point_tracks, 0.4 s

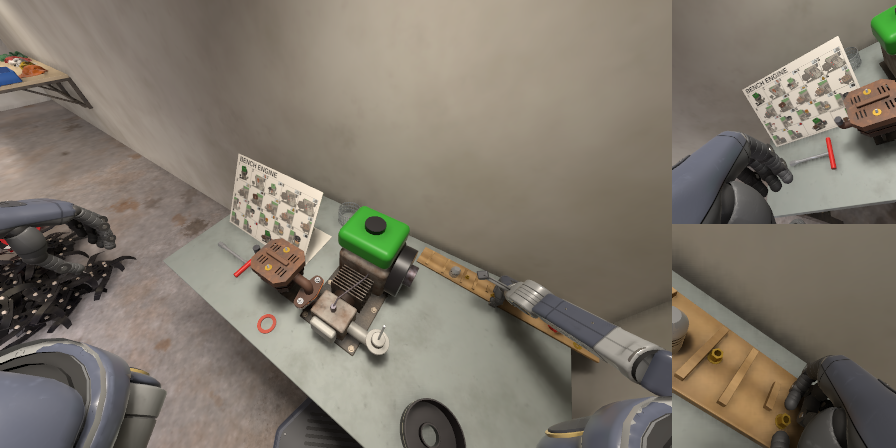R 528 246 753, 0 68 74, 63 -57 52, 11, tips 17 28 106, 18 66 107, 6 44 74, -9 40 66, -21 39 59. L -412 51 376, 1 68 73, -25 71 -66, 35, tips 15 -22 124, 21 -72 126, 4 -72 125, -13 -73 121, -28 -74 110. Base. Head 5 47. Camera 723, 0 -68 -73
0: (512.7, 278.6, 0.665)
1: (490.8, 299.7, 0.745)
2: (493.2, 292.8, 0.761)
3: (0.017, 0.028, 0.106)
4: (0.018, 0.066, 0.107)
5: (0.006, 0.044, 0.074)
6: (-0.009, 0.040, 0.066)
7: (-0.021, 0.039, 0.059)
10: (13.9, 198.8, 0.288)
11: (72.4, 267.0, 0.358)
12: (104.5, 240.7, 0.394)
13: (0.015, -0.022, 0.124)
14: (0.021, -0.072, 0.126)
15: (0.004, -0.072, 0.125)
16: (-0.013, -0.073, 0.121)
17: (-0.028, -0.074, 0.110)
base: (0.000, 0.000, 0.000)
head: (0.080, 0.821)

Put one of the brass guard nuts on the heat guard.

0: (512.5, 278.9, 0.666)
1: (490.8, 299.2, 0.748)
2: (492.8, 293.8, 0.760)
3: (0.017, 0.033, 0.106)
4: (0.018, 0.062, 0.107)
6: (-0.009, 0.040, 0.065)
7: (-0.021, 0.039, 0.060)
10: (14.0, 198.8, 0.288)
11: (72.5, 267.0, 0.358)
12: (104.6, 240.7, 0.394)
13: (0.015, -0.021, 0.125)
17: (-0.029, -0.074, 0.109)
